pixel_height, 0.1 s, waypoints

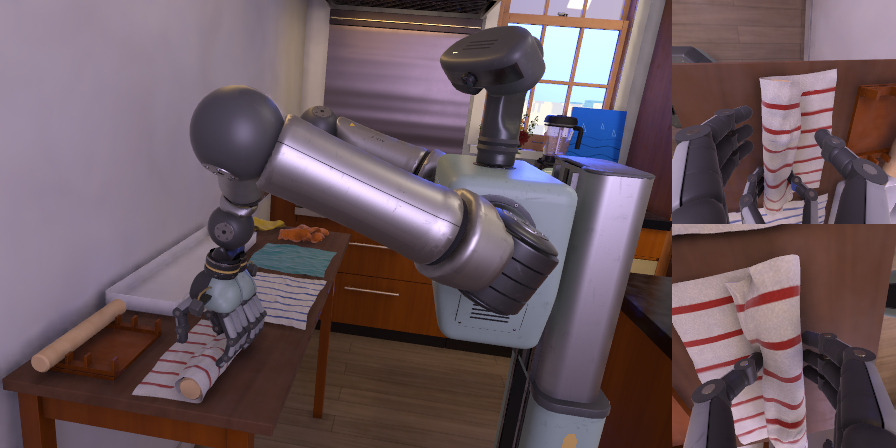R -170 512 919, 7 100 -2, 97 -7 -24, 41, tips 0 -31 145, 23 28 147, 0 28 146, -23 29 147. L -199 462 787, -18 98 3, -95 -18 24, 72, tips 0 45 145, 23 -44 146, 0 -44 147, -23 -44 147. Base. Camera 545, 2 27 96, 100 -8 0

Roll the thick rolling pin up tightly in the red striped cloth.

R232334033497500487486t500514497i500493498m500493498r500492498 L204340088501499504501t500500500i500499501m500500500r500499500 B500500500
